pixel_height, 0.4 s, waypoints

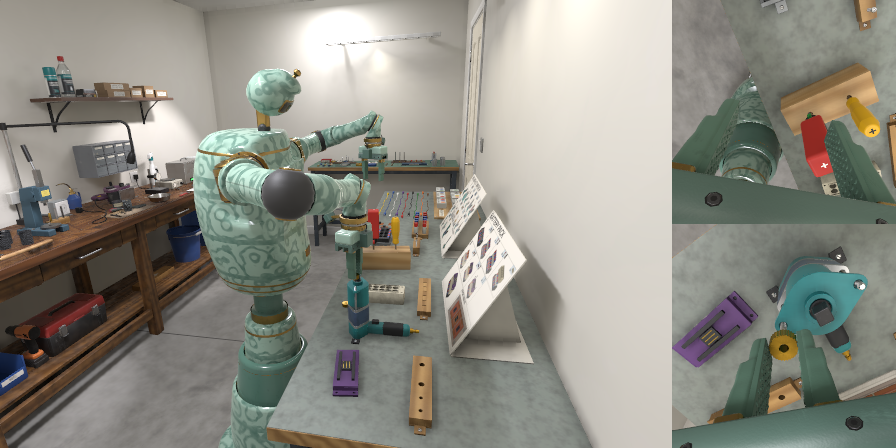R 32 417 930, 0 100 0, 51 0 86, 21. L 136 288 1547, 0 100 -1, 71 -1 -70, 68. Base. Camera 613, -1 29 96, 100 4 0

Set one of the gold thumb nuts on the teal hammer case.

R355275187499495499479 L372176325 B500500500
